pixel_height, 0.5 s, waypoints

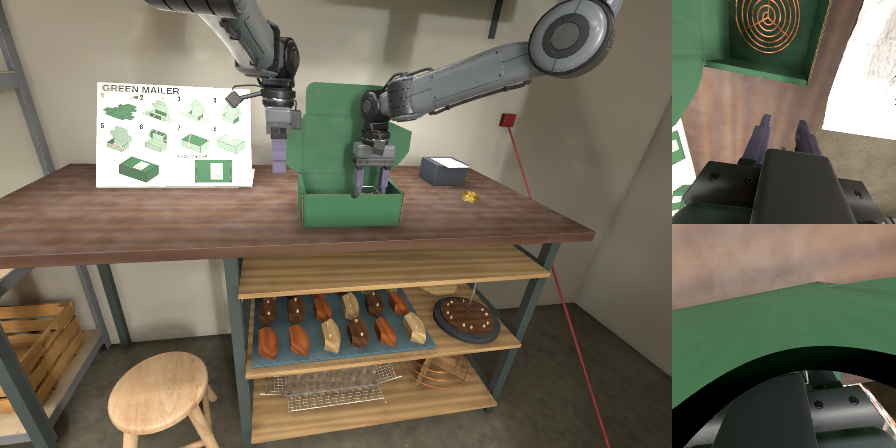R 103 277 785, 1 100 -1, 99 0 17, 52. L -113 194 694, 0 100 0, 16 0 -99, 36. Base. Camera 336, 2 43 90, 100 -6 0

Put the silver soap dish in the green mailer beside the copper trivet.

R368203026500498500510 L278164142500499500500 B500500500
